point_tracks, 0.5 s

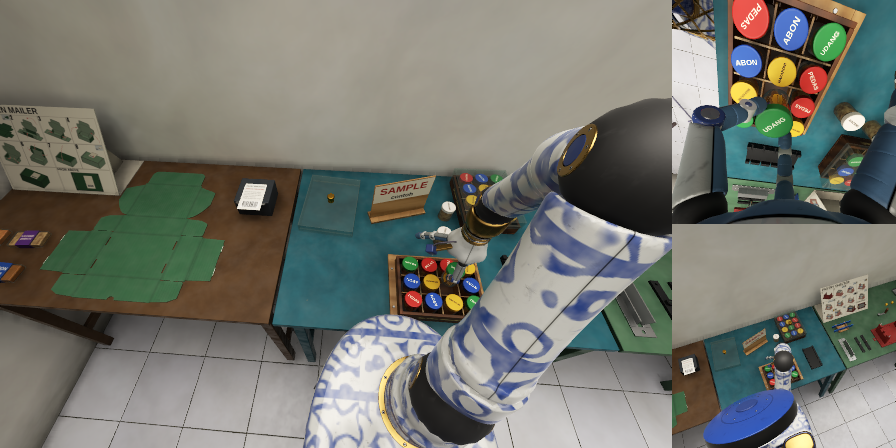R 298 109 725, 0 58 82, 33 -77 55, 101, tips 0 -31 145, 97 56 128, -28 18 147. Base. Camera 796, 0 -58 -81
0: (468.5, 241.0, 0.627)
1: (447.7, 286.2, 0.692)
2: (452.6, 246.2, 0.758)
3: (0.000, -0.031, 0.145)
4: (0.097, 0.056, 0.128)
5: (-0.028, 0.018, 0.147)
base: (0.000, 0.000, 0.000)

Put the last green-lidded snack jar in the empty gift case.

0: (472.5, 243.5, 0.628)
1: (451.9, 285.8, 0.697)
2: (455.9, 250.6, 0.755)
3: (0.000, -0.026, 0.144)
4: (0.098, 0.056, 0.126)
5: (-0.023, 0.012, 0.146)
